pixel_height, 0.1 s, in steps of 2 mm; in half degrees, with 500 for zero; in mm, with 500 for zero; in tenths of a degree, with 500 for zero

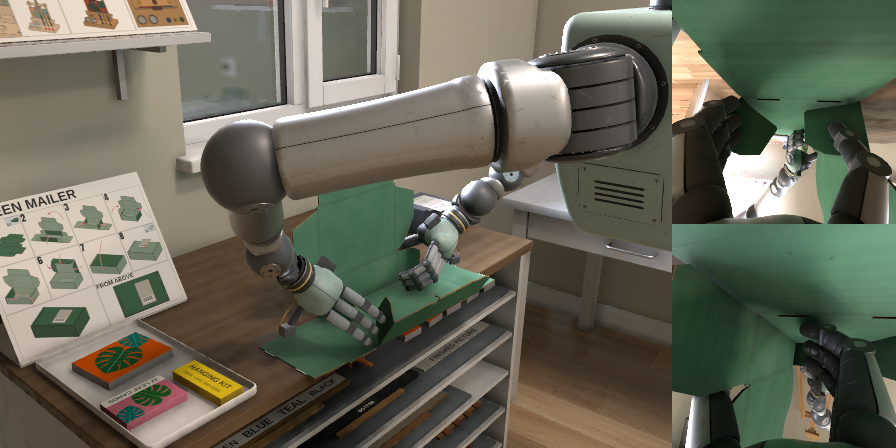R 130 563 1277, -74 58 -35, 53 17 -83, 50, tips 0 -38 145, 23 26 145, 0 30 146, -23 30 147. L 20 558 1072, 55 71 45, -63 0 77, 103, tips 0 63 144, 23 -58 147, 0 -58 147, -23 -61 146. Base. Camera 1382, 0 34 94, 100 1 0

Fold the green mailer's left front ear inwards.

R400275404501501500498t500503500i500501502m500500500r500500500 L343322412509495497494t500494501i500503500m500503500r500504501 B500500500
